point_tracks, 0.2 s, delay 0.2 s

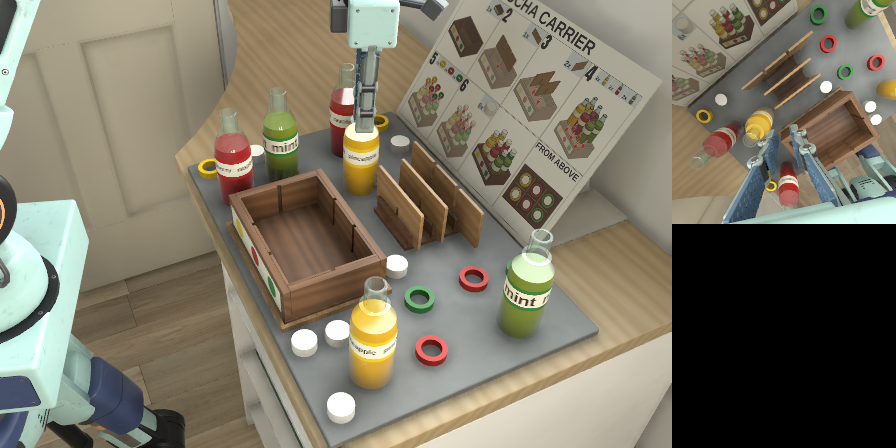R 39 -158 970, -3 74 67, 6 67 -74, 22. Base. Camera 738, 0 -73 -68
0: (367.8, 32.6, 0.889)
1: (361.5, 103.3, 0.985)
2: (364.2, 119.7, 0.954)
base: (0.000, 0.000, 0.000)

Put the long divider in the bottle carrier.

0: (407.7, 45.5, 0.898)
1: (393.0, 114.8, 0.993)
2: (408.0, 130.0, 0.965)
